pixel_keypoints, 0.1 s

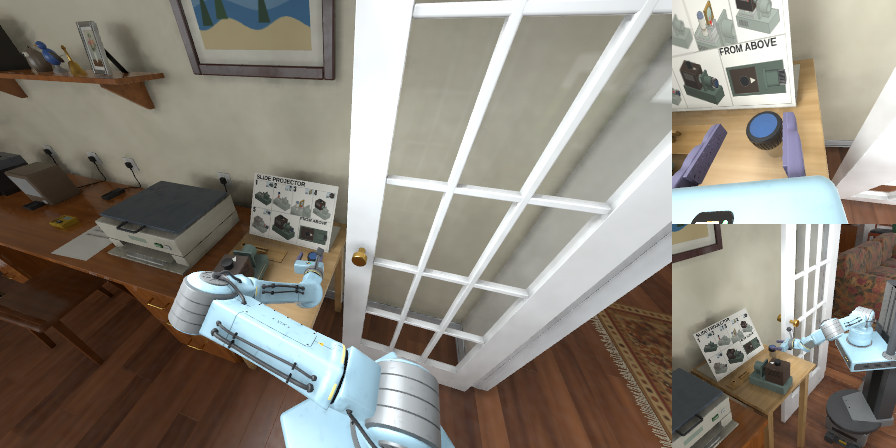R -64 130 879, 14 -48 86, 99 8 -12, 70. Head -25 39. Camera 752, 0 -77 -63

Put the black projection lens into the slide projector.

R476579508474546506493549508
